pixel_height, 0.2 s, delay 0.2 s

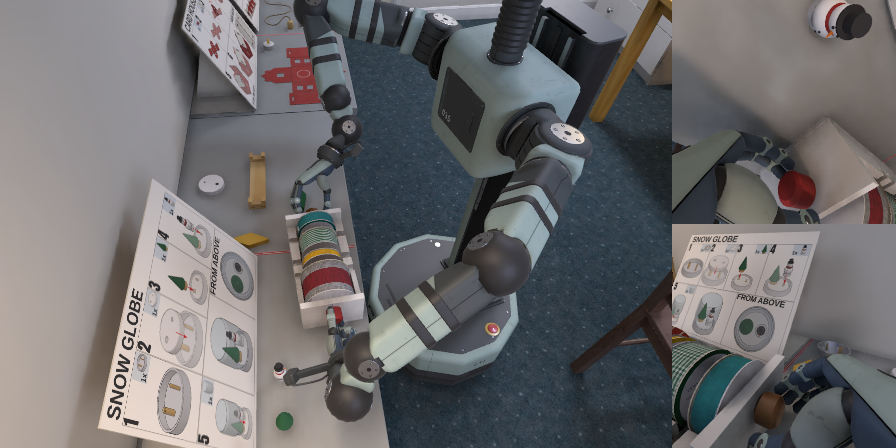R -51 775 673, 9 70 -71, -97 -9 -21, 41, tips 13 13 104, 17 66 106, 3 66 105, -11 66 103. L -3 777 406, -19 -1 98, -24 -97 -5, 40, tips 12 -13 104, 20 -65 105, 6 -66 105, -8 -34 56. Base. Camera 839, 0 77 63, 100 0 0

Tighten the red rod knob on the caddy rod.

R312210065494501527499t500501500i500500500m500500500r500500500 L333318062506501470501t500500500i500500500m500500500r500500500
